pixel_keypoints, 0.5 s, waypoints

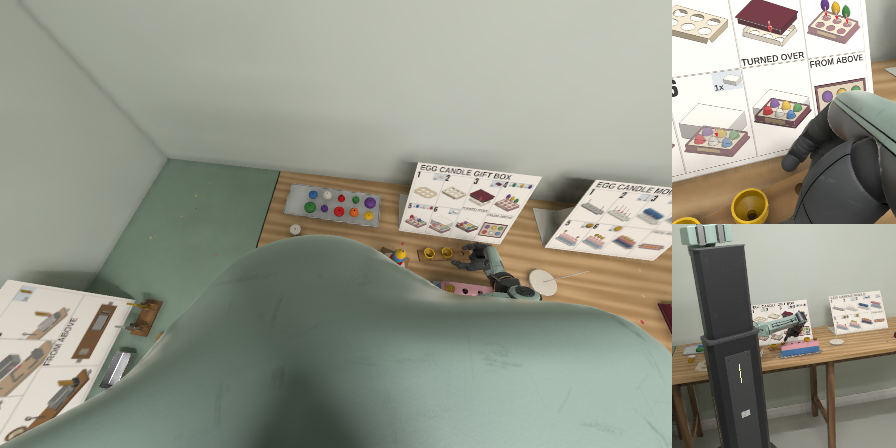R 471 118 840, -43 2 90, 67 -66 33, 37, tips 20 18 149, 19 95 150, 8 52 89, -13 48 80. Base. Camera 1684, 0 -44 -90

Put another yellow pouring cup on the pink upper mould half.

R653550519617550519622538514t500501500i500498500m500500500r500500500 B500500500
